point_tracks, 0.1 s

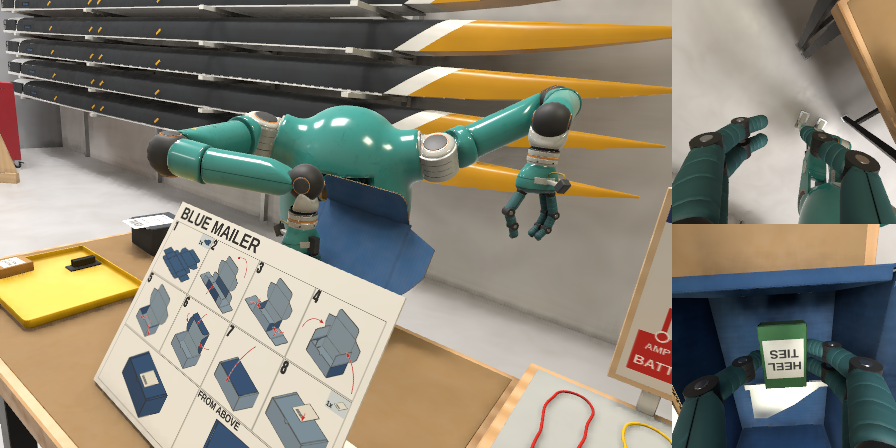R -81 142 939, -10 95 30, 67 -16 72, 42, tips 0 -30 145, 12 30 146, -12 30 146. L 408 15 964, -9 95 30, -97 -2 -24, 35, tips 0 27 146, 12 -26 146, -12 -26 147. Base. Camera 465, 10 -95 -29
0: (300.3, 236.8, 0.903)
1: (285.0, 294.7, 0.916)
2: (306.9, 286.7, 0.961)
3: (0.000, -0.030, 0.145)
4: (0.012, 0.030, 0.146)
5: (-0.012, 0.030, 0.146)
10: (537.2, 175.5, 0.928)
11: (513.2, 229.9, 0.958)
12: (535.5, 230.3, 0.971)
13: (0.000, 0.027, 0.146)
14: (0.012, -0.026, 0.146)
15: (-0.012, -0.026, 0.147)
base: (0.000, 0.000, 0.000)

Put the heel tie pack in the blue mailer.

0: (299.3, 246.8, 0.909)
1: (286.7, 303.3, 0.927)
2: (303.8, 296.8, 0.962)
3: (0.000, -0.029, 0.145)
4: (0.012, 0.029, 0.146)
5: (-0.012, 0.029, 0.146)
10: (537.3, 175.3, 0.928)
11: (513.2, 229.8, 0.957)
12: (535.6, 230.2, 0.971)
